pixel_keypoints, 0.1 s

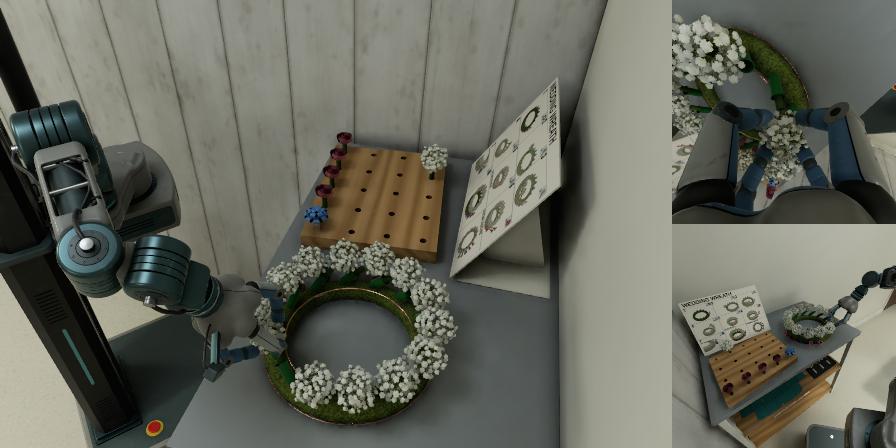R -116 176 876, 40 45 80, -70 -41 58, 50, tips 0 -33 156, 33 0 157, 0 35 157, -30 0 157. Base. Camera 796, -2 -76 -65

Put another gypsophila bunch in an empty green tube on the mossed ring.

R386624498441676500415644496t500498500i501500500m500501500r498500500 B500500500
